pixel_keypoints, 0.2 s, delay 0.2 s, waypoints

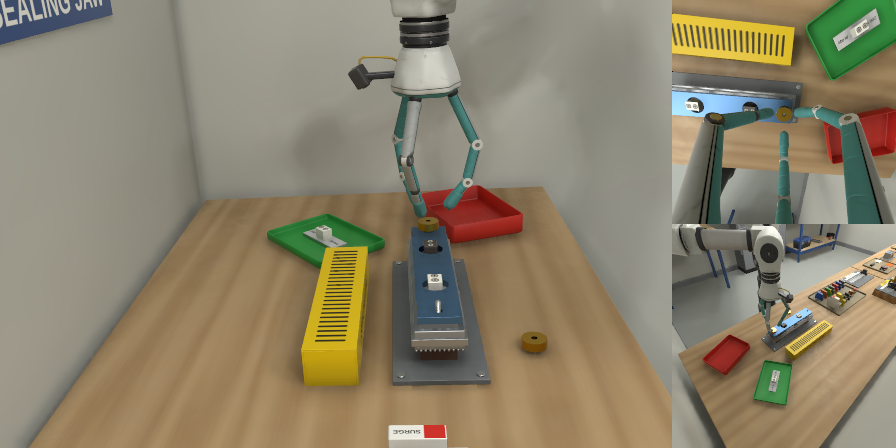R 121 -29 945, 7 93 36, 49 -35 80, 37, tips 0 -24 199, 21 12 199, -22 13 199. Base. Camera 429, -7 -93 -36

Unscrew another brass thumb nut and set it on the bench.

R589350506582493508598473504t500500500i500500500m500500500 B500500500
